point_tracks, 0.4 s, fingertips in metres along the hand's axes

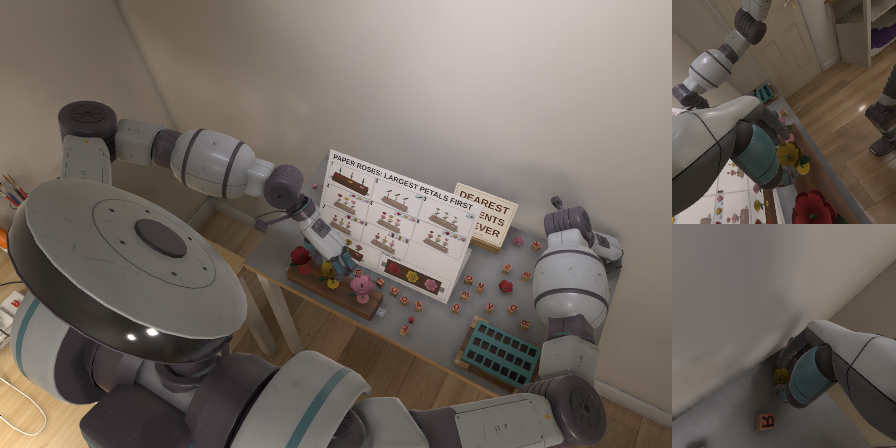R 678 112 1288, 11 56 82, 99 1 -14, 30, tips 21 33 154, 34 83 155, 9 83 155. L -16 107 1227, 10 58 81, -80 -43 41, 50, tips 21 -23 153, 33 -93 155, 9 -93 155. Base. Camera 1200, -8 -56 -82
0: (602.5, 241.1, 1.190)
1: (577.0, 264.6, 1.291)
2: (596.8, 265.0, 1.285)
3 thumb: (0.021, 0.033, 0.154)
4 index: (0.034, 0.083, 0.155)
5 middle: (0.009, 0.083, 0.155)
10: (323.1, 238.9, 1.130)
11: (318.0, 258.5, 1.241)
12: (339.9, 271.3, 1.212)
13 thumb: (0.021, -0.023, 0.153)
14 index: (0.033, -0.093, 0.155)
15 middle: (0.009, -0.093, 0.155)
base: (0.000, 0.000, 0.000)

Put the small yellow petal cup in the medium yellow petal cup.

0: (603.1, 240.2, 1.186)
1: (578.1, 263.9, 1.288)
2: (596.8, 264.2, 1.282)
3 thumb: (0.021, 0.034, 0.154)
4 index: (0.034, 0.082, 0.155)
5 middle: (0.009, 0.082, 0.155)
10: (322.9, 237.7, 1.126)
11: (317.8, 257.5, 1.237)
12: (339.7, 270.3, 1.208)
13 thumb: (0.022, -0.022, 0.153)
14 index: (0.034, -0.094, 0.154)
15 middle: (0.009, -0.094, 0.155)
